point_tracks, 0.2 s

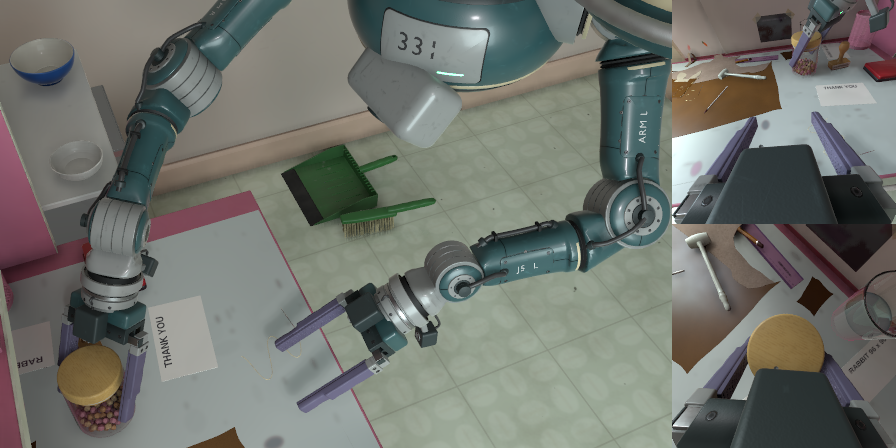R -296 213 916, -22 92 33, -91 -32 27, 80. L -48 182 915, -82 55 15, -35 -69 63, 80. Camera 869, 2 -68 -73
0: (106.5, 310.1, 0.876)
1: (128.6, 411.2, 0.902)
2: (62.0, 380.2, 0.929)
10: (376.8, 318.9, 0.896)
11: (283.6, 338.5, 0.946)
12: (309.1, 405.0, 0.883)

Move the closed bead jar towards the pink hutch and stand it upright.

0: (108.4, 294.7, 0.869)
1: (130.5, 397.1, 0.895)
2: (63.4, 366.2, 0.922)
